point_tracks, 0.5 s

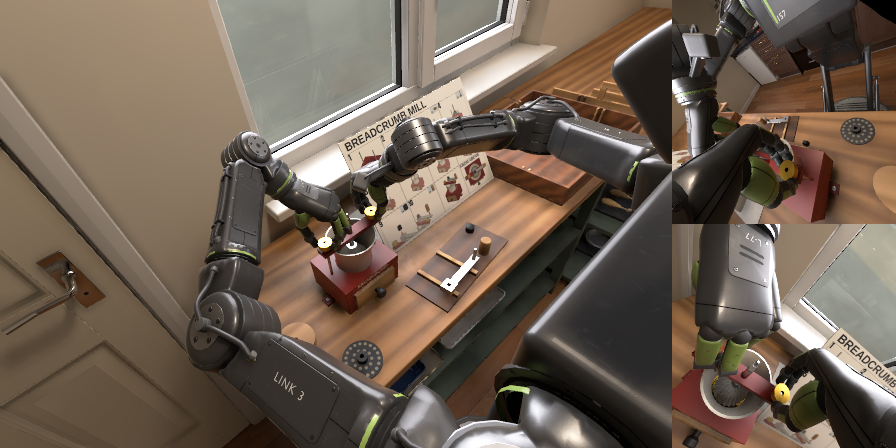R 74 -27 746, 13 71 69, -62 -48 62, 21, tips 15 29 124, 23 65 125, 6 65 124, -10 43 56, -22 41 51. L -21 35 700, 13 71 69, -99 2 17, 21, tips 15 -28 124, 24 -64 125, 6 -63 125, -10 -43 56, -22 -41 51. Base. Camera 682, -13 -71 -69
0: (366.4, 162.2, 0.664)
1: (377.3, 214.6, 0.733)
2: (363.9, 205.5, 0.759)
3: (0.015, 0.029, 0.124)
4: (0.023, 0.065, 0.125)
5: (0.006, 0.065, 0.124)
6: (-0.010, 0.043, 0.056)
7: (-0.022, 0.041, 0.051)
10: (313.3, 193.6, 0.617)
11: (313.8, 240.9, 0.703)
12: (334.4, 240.7, 0.696)
13: (0.015, -0.028, 0.124)
14: (0.024, -0.064, 0.125)
15: (0.006, -0.063, 0.125)
16: (-0.010, -0.043, 0.056)
17: (-0.022, -0.041, 0.051)
base: (0.000, 0.000, 0.000)

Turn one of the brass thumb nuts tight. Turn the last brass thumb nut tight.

0: (365.6, 162.3, 0.665)
1: (381.9, 210.5, 0.741)
2: (358.8, 209.5, 0.753)
3: (0.015, 0.026, 0.124)
4: (0.024, 0.069, 0.125)
5: (0.005, 0.069, 0.124)
6: (-0.010, 0.043, 0.055)
7: (-0.021, 0.041, 0.052)
10: (313.2, 193.9, 0.618)
11: (312.3, 247.5, 0.692)
12: (335.1, 234.8, 0.708)
13: (0.015, -0.022, 0.124)
14: (0.024, -0.069, 0.125)
15: (0.006, -0.068, 0.125)
16: (-0.011, -0.043, 0.056)
17: (-0.021, -0.041, 0.052)
